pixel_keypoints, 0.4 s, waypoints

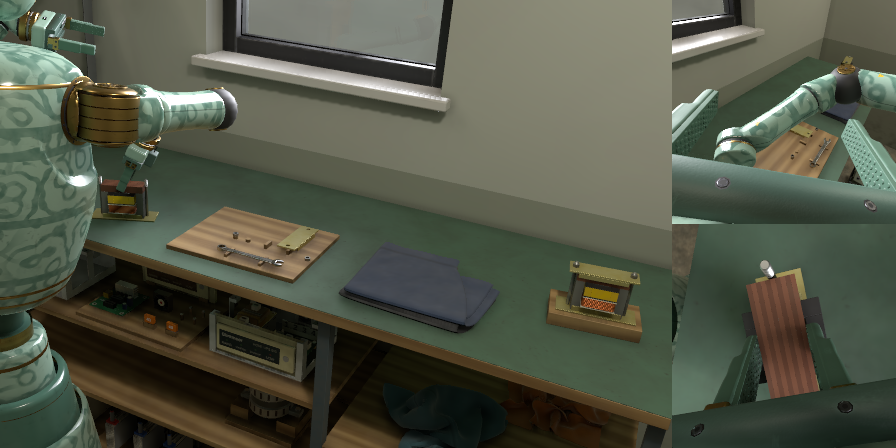R -542 -105 1873, -49 80 36, -1 -42 91, 40. L -537 -409 1627, 96 17 22, 10 55 -83, 110. Base. Camera 815, 7 -91 -42

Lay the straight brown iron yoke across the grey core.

R307379500285446496293430504 L203206500 B500500500
